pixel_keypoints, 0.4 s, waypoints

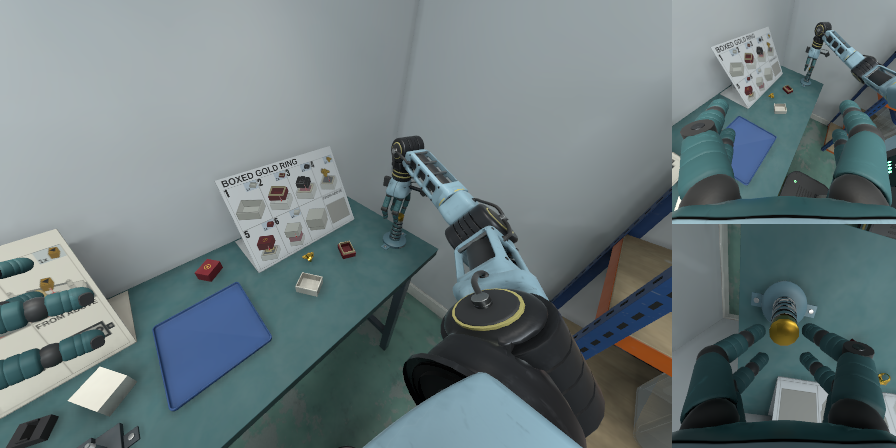R 198 -36 760, 0 78 63, -59 51 -63, 37, tips 18 -27 131, 19 27 131, -19 26 131, -19 -26 131. L -254 67 193, 42 -20 88, 91 11 -41, 112, tips 19 66 131, 19 -66 131, -19 -66 131, -19 66 131. Base. Camera 564, 0 -78 -63

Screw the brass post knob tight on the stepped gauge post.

R564439477553482478562494481t500500499i500500500m500500500r500500500 L046847498239647499183590499
